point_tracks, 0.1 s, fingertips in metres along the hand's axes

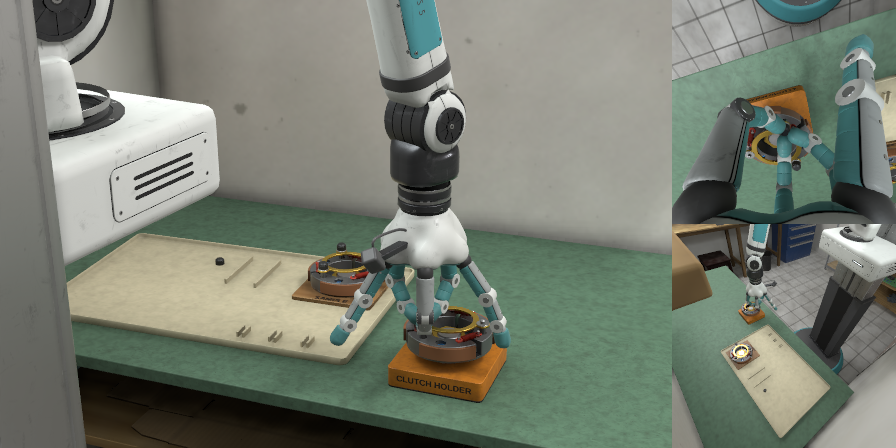R 102 120 1309, 2 93 36, 4 -36 93, 8, tips 0 -11 133, 98 -32 141, 7 10 133, -7 10 132, -89 -29 145. Base. Camera 667, -2 -93 -37
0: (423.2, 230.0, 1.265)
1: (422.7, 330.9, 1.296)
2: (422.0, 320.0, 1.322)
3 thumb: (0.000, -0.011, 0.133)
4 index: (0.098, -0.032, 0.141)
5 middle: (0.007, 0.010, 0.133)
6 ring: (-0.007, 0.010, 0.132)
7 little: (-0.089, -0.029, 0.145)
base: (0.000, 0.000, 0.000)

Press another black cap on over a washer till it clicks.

0: (423.0, 229.2, 1.265)
1: (422.6, 330.4, 1.294)
2: (421.8, 319.0, 1.322)
3 thumb: (0.000, -0.012, 0.132)
4 index: (0.100, -0.032, 0.140)
5 middle: (0.008, 0.011, 0.133)
6 ring: (-0.007, 0.011, 0.132)
7 little: (-0.090, -0.030, 0.145)
